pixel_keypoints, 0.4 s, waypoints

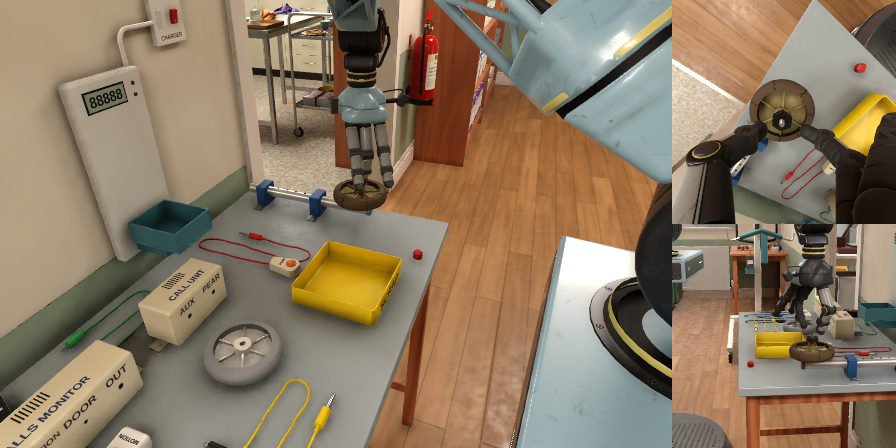R 55 -135 988, 2 85 53, 17 52 -84, 43, tips 0 -35 176, 30 123 158, 0 32 178, -30 123 158. Camera 563, -2 -85 -53

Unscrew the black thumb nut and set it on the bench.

R523352520520418521526437517t500500500i500502499m500500500r500502499
